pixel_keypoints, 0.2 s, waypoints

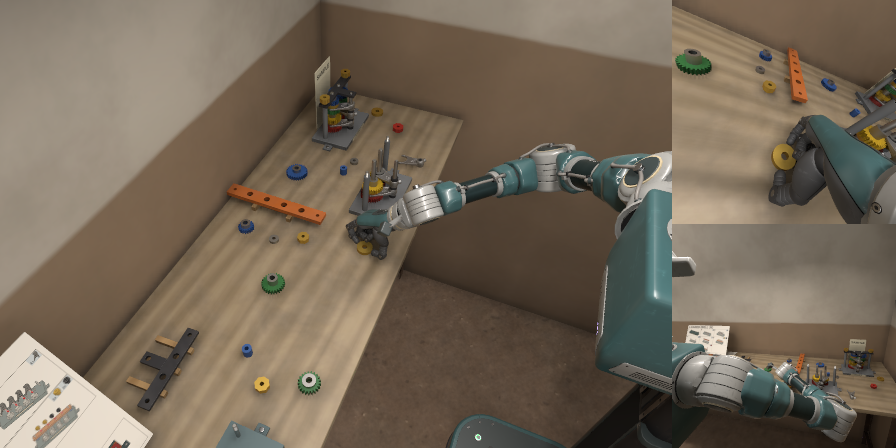R 70 63 1196, -15 77 63, -73 -51 45, 26, tips 16 19 106, 16 75 107, 6 44 74, -10 40 66, -21 39 60. Base. Camera 924, 0 -67 -74

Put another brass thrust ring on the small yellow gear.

R537480500534544502522531499t501505500i501495500m500500500r500500500l500500500 B500500500
